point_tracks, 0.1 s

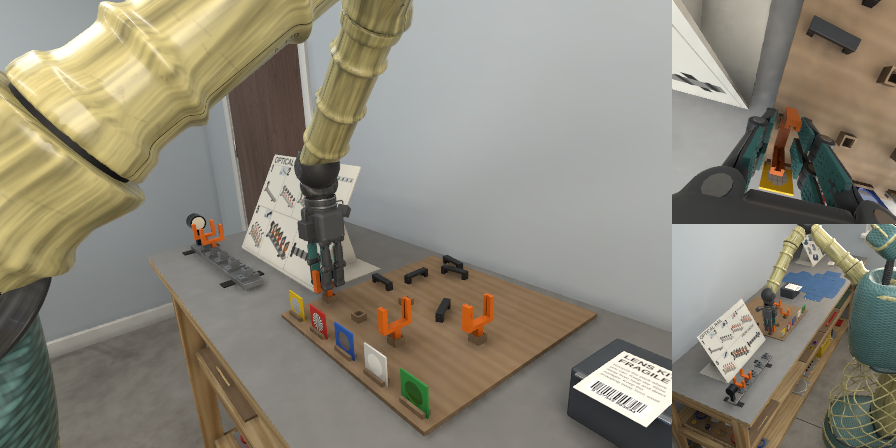R -18 110 868, 8 95 29, 56 20 -80, 30. Base. Camera 1284, -8 -95 -30
0: (321.3, 220.7, 0.834)
1: (320.1, 272.2, 0.888)
2: (333.0, 279.3, 0.848)
base: (0.000, 0.000, 0.000)

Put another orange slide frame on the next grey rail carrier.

0: (321.5, 223.6, 0.835)
1: (320.3, 274.7, 0.890)
2: (333.2, 282.0, 0.850)
